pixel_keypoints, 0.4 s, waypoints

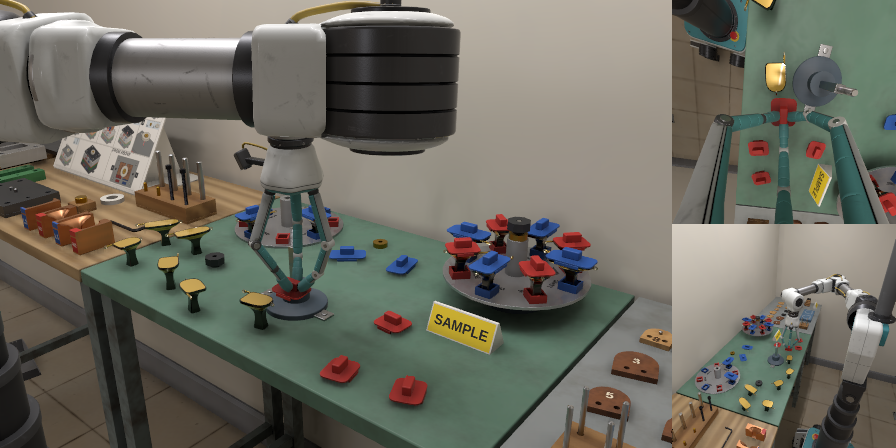R -57 82 932, 1 92 39, 87 -20 45, 8, tips 0 -12 199, 8 6 199, -8 5 199. Base. Camera 496, -3 -93 -36

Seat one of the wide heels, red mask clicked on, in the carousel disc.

R416473527417592524430586520t500513495i484487492m516491493 B500500500
